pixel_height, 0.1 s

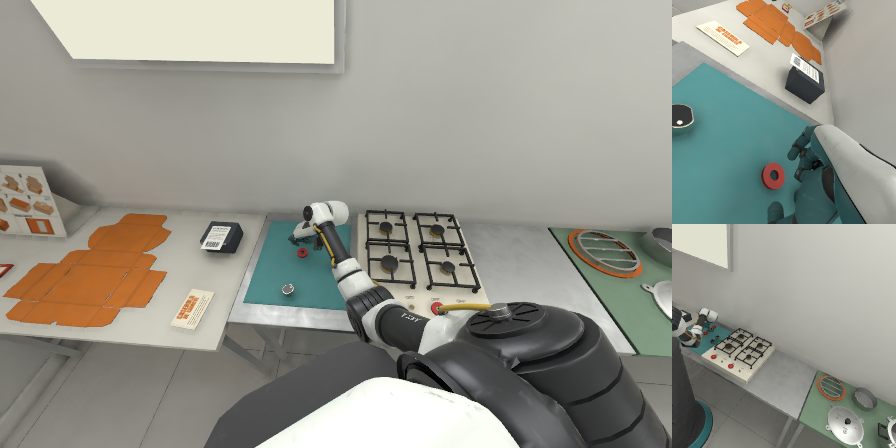R -112 688 483, 0 100 -2, -97 0 26, 35, tips 15 12 110, 15 81 112, 6 44 74, -10 40 66, -21 39 60. Base. Head -26 49. Camera 760, 0 75 66, 100 0 0

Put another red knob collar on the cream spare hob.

R300245056503507500500t500500500i500500500m500500500r500500500l499500499 B500500500
